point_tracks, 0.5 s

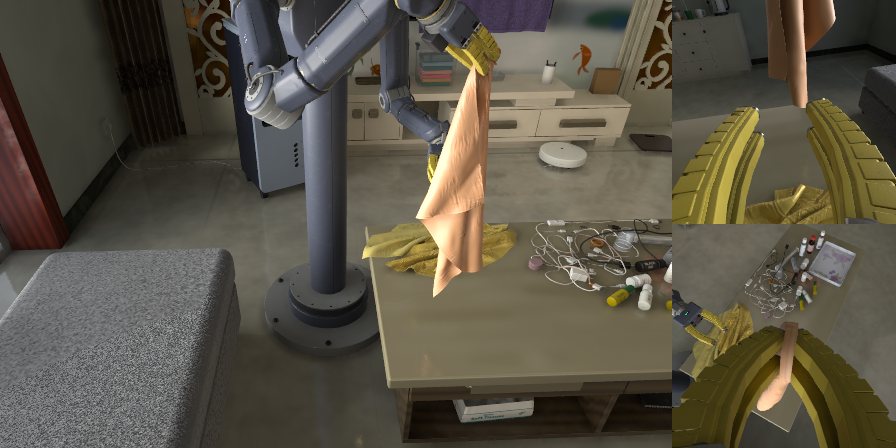R 278 -299 903, 70 35 63, 43 50 -75, 0. L 313 -117 1341, -4 67 -74, -100 -2 4, 45. Camera 1455, -1 -83 -56
0: (449.1, 22.9, 0.828)
1: (481.1, 60.6, 0.911)
2: (488.2, 63.3, 0.896)
10: (443.4, 156.0, 1.430)
11: (436.8, 180.5, 1.342)
12: (460.4, 180.9, 1.339)

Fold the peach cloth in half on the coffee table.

0: (449.1, 22.8, 0.828)
1: (481.2, 60.5, 0.911)
2: (488.2, 63.3, 0.896)
10: (443.4, 156.0, 1.430)
11: (436.9, 180.5, 1.342)
12: (460.3, 180.9, 1.339)
